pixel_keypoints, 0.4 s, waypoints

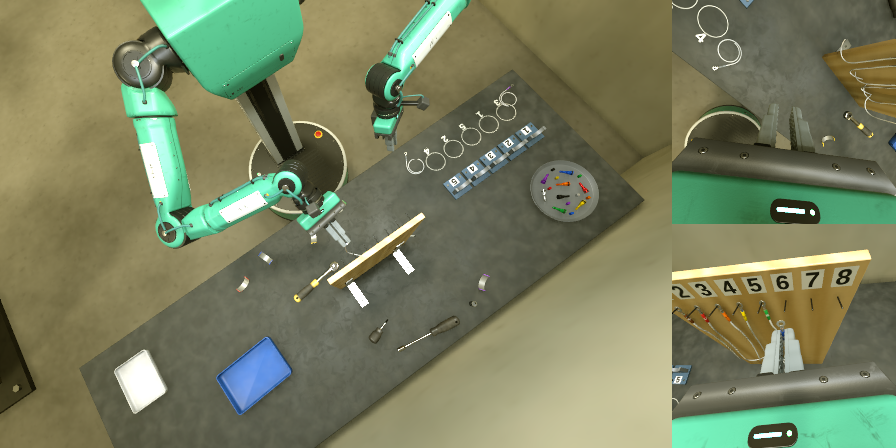R 20 42 834, 60 71 37, -74 67 -10, 4. L 163 -234 950, 23 51 83, -38 83 -40, 16. Base. Camera 1183, -8 -22 -97

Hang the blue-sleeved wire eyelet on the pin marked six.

R481481500511528500507535500 L551331500 B500500500
